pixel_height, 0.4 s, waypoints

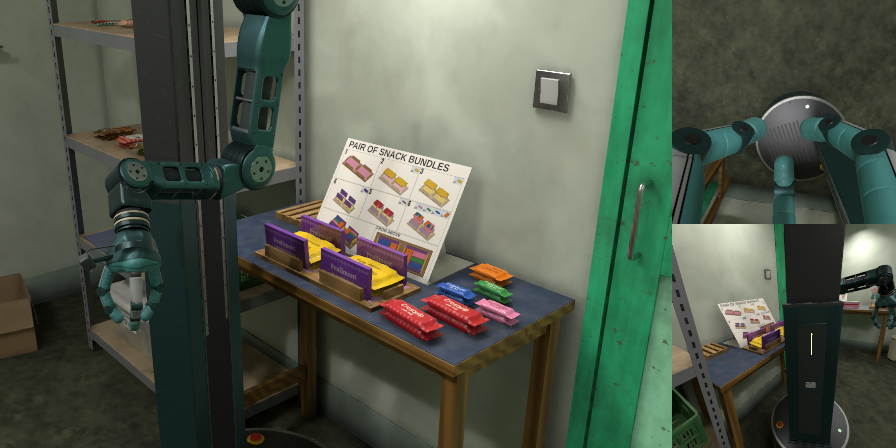R -356 594 1139, -7 99 -10, -37 7 93, 34, tips 0 -26 152, 22 12 153, -22 13 153. Base. Camera 730, 0 34 94, 100 -1 0

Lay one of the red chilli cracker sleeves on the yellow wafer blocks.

R131315136500500499501t500500500i500500500m500500500 B565501524
